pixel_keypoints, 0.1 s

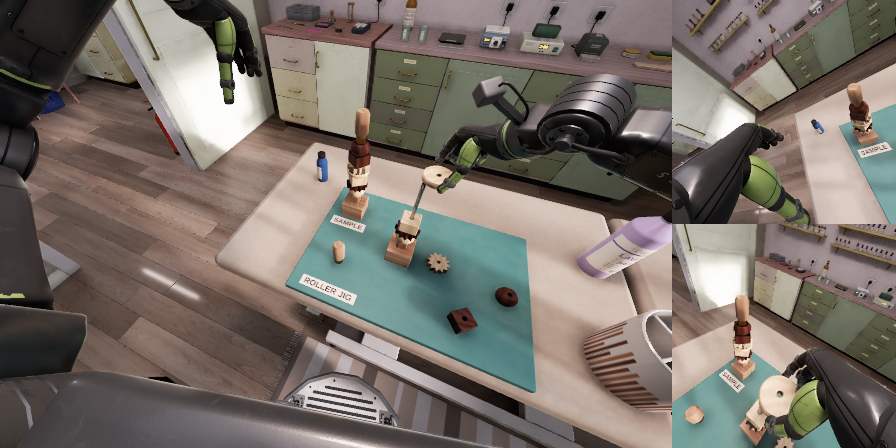R 207 -100 485, -37 55 75, 14 -77 63, 39, tips 15 8 124, 15 78 125, 6 45 63, -11 43 56, -22 42 51. L -164 -250 430, 0 63 77, -16 76 -63, 96, tips 15 12 123, 21 -106 124, 4 -106 125, -13 -107 122, -28 -104 102. Camera 632, 0 -63 -77

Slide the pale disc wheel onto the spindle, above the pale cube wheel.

R640347512593434520592414500t501523497i502479496m500500500r500500500l500500500 L380150504393310503418270503
